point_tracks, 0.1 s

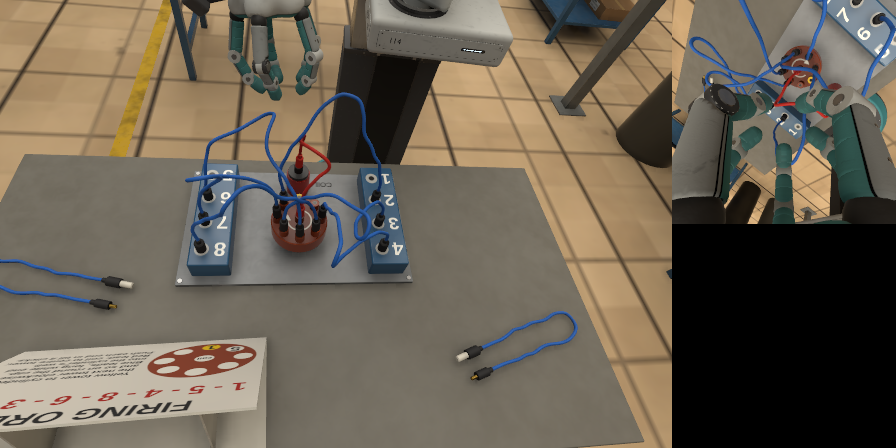R -78 -209 539, 6 74 67, 23 -66 72, 48, tips 0 -32 147, 30 -10 147, 18 26 146, -19 26 146, -30 -10 146. Base. Camera 1537, 12 -53 -84
0: (267.2, -16.9, 0.459)
1: (273.7, 89.2, 0.514)
2: (289.3, 71.4, 0.563)
3: (0.000, -0.032, 0.147)
4: (0.030, -0.010, 0.147)
5: (0.018, 0.026, 0.146)
6: (-0.019, 0.026, 0.146)
7: (-0.030, -0.010, 0.146)
base: (0.000, 0.000, 0.000)

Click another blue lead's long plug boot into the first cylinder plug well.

0: (267.9, -16.9, 0.459)
1: (274.2, 89.3, 0.514)
2: (289.8, 71.4, 0.563)
3: (0.000, -0.032, 0.146)
4: (0.031, -0.010, 0.146)
6: (-0.019, 0.025, 0.146)
7: (-0.030, -0.010, 0.147)
base: (0.021, 0.010, 0.000)
